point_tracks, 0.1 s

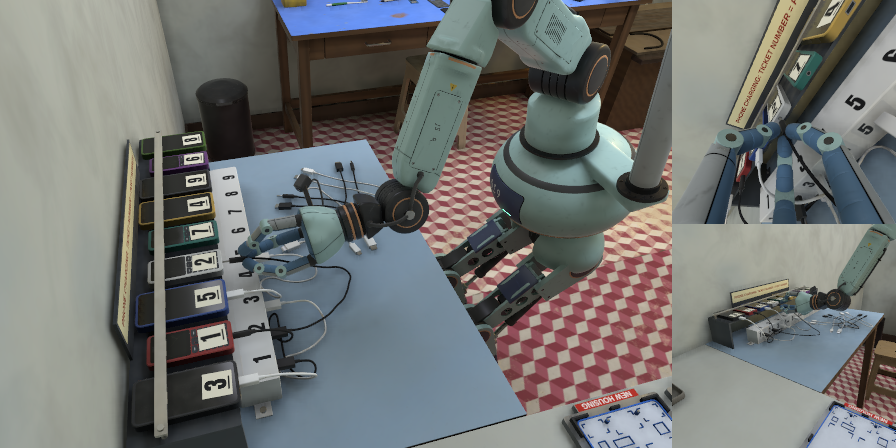R -134 49 790, -95 31 -7, 18 70 69, 6, tips 0 -14 146, 8 6 148, -8 6 147. Base. Camera 672, 0 -75 -66
0: (322.0, 230.4, 0.798)
1: (246.6, 249.0, 0.780)
2: (251.7, 260.1, 0.799)
3: (0.000, -0.014, 0.146)
4: (0.008, 0.006, 0.148)
5: (-0.008, 0.006, 0.147)
base: (0.000, 0.000, 0.000)

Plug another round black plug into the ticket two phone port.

0: (321.8, 230.6, 0.798)
1: (246.9, 249.9, 0.783)
2: (250.7, 258.5, 0.797)
4: (-0.004, 0.003, 0.142)
5: (0.004, 0.003, 0.141)
